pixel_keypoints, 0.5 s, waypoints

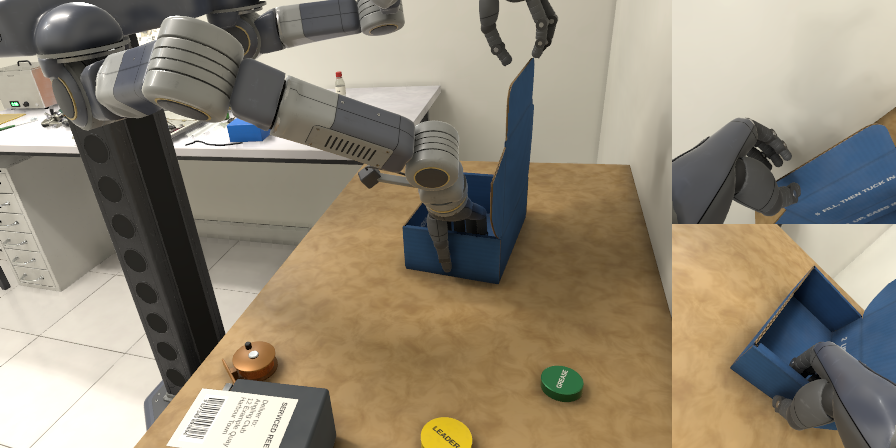R 179 60 831, 11 92 37, 43 -38 82, 4, tips 15 40 123, 20 59 125, 5 59 125, -12 59 121, -27 57 109. L 276 -256 774, 33 88 35, -84 10 53, 29, tips 15 -25 124, 21 -69 125, 4 -69 126, -13 -69 121, -27 -72 109. Base. Camera 1246, -12 -88 -46

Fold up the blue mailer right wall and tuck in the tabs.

R608449500608559503612551498t506525488i499484493m500494498r500499499l500499500 L668155516669283514706268509t500500500i500500499m500500500r500500500l500500500
